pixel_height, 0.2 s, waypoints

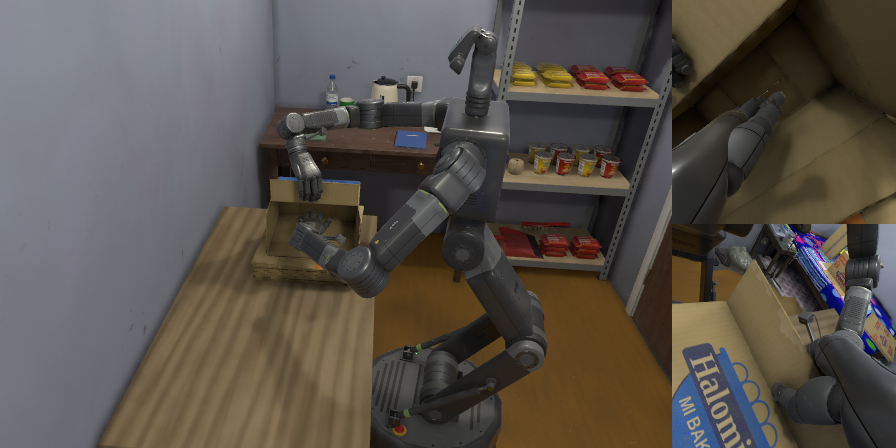R -55 798 1533, 1 100 0, 51 -1 -86, 0, tips 21 53 120, 21 67 124, 7 57 126, -12 54 119, -27 61 109. L -38 951 1505, 3 89 45, -6 45 -89, 30, tips 56 -104 74, 27 -144 97, 4 -153 102, -18 -145 98, -39 -120 89. Base. Camera 1042, 1 51 86, 100 -3 0

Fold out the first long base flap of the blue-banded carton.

R310197235501500500500t500529479i500484495m498484493r500500500l500500500 L316234084518500500500t500500500i500500500l500498497 B500500500
